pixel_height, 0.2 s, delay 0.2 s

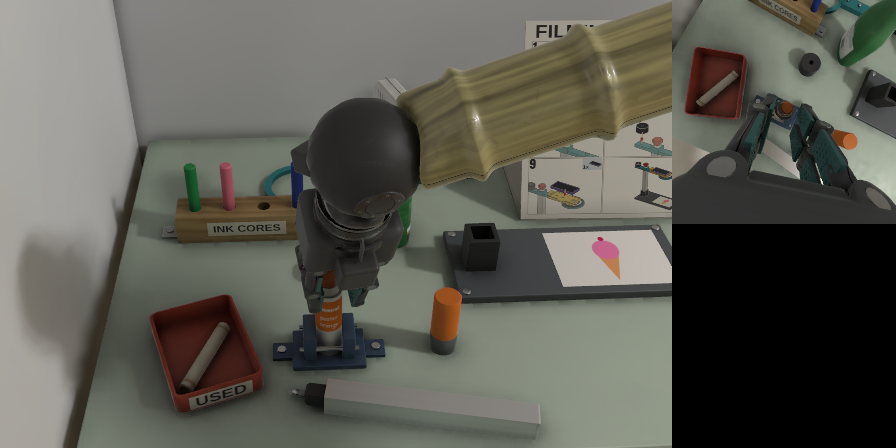R -2 542 596, -10 90 42, 97 1 23, 30. Camera 663, 0 62 78, 100 0 0

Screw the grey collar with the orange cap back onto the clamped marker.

R336264140498499499503
